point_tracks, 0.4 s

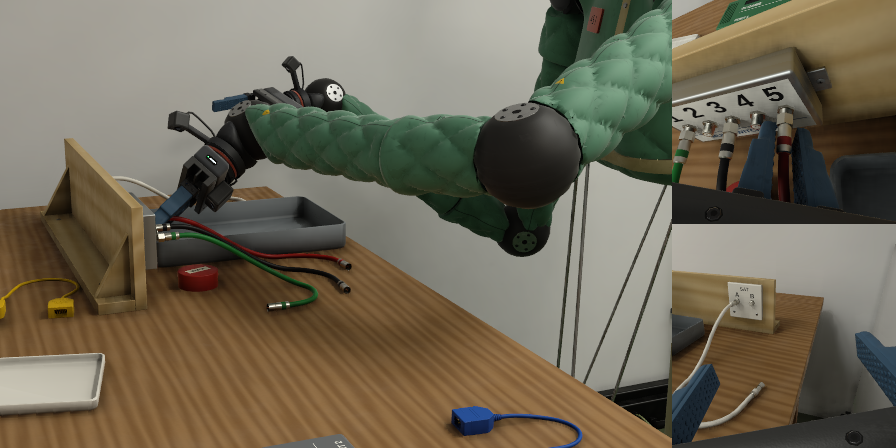R -188 -199 2002, -80 22 -56, -59 -45 67, 110. L -251 2 1485, -63 67 -40, -23 33 91, 15. Camera 452, 0 -97 -25
0: (287.1, 106.7, 2.070)
1: (253.1, 130.5, 1.959)
2: (216.2, 103.8, 2.046)
10: (212.3, 168.2, 1.533)
11: (153.2, 228.3, 1.501)
12: (155.1, 220.0, 1.469)

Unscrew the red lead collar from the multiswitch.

0: (287.2, 106.5, 2.070)
1: (253.1, 130.3, 1.959)
2: (216.3, 103.6, 2.046)
10: (213.5, 162.5, 1.513)
11: (150.0, 221.0, 1.500)
12: (152.8, 219.2, 1.467)
